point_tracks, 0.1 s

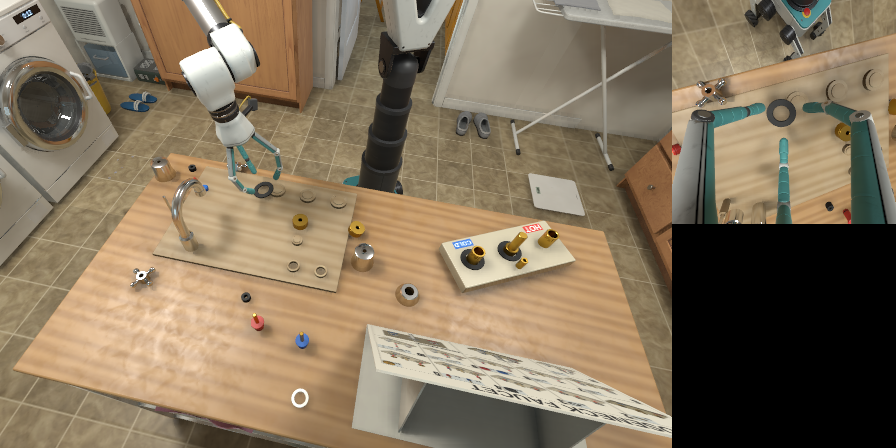R -197 -117 863, 16 56 81, 56 63 -54, 66, tips 0 -39 199, 34 19 199, -34 19 199. Base. Camera 698, 5 -59 -81
0: (241.0, 143.1, 0.766)
1: (252.3, 169.1, 0.887)
2: (266.6, 187.3, 0.840)
3: (0.000, -0.039, 0.199)
4: (0.034, 0.019, 0.199)
5: (-0.034, 0.019, 0.199)
base: (0.000, 0.000, 0.000)

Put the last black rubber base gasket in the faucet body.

0: (243.1, 151.4, 0.786)
1: (253.8, 175.6, 0.907)
2: (267.9, 194.0, 0.860)
4: (0.034, 0.020, 0.199)
5: (-0.035, 0.019, 0.199)
